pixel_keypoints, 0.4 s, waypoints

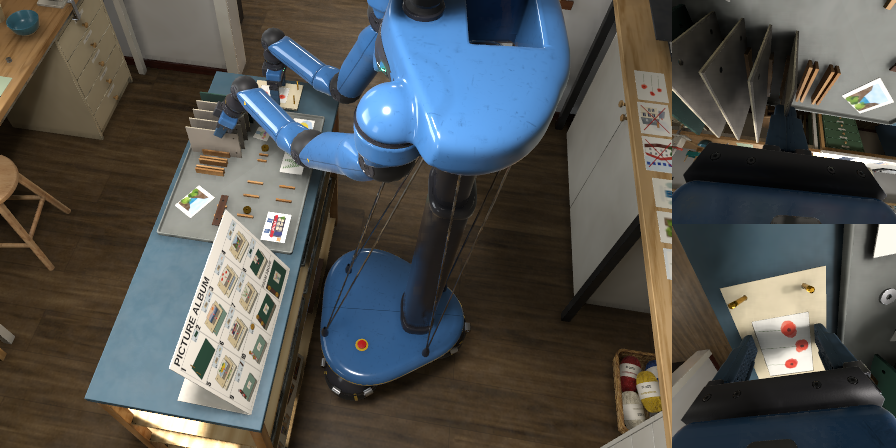R -198 -456 2058, -1 54 84, -16 83 -54, 81. L -358 -284 1835, -47 41 78, -17 83 -54, 4. Base. Camera 1510, 1 -54 -84

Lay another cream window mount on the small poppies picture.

R439262500 L395325494383360496384355493 B500500500
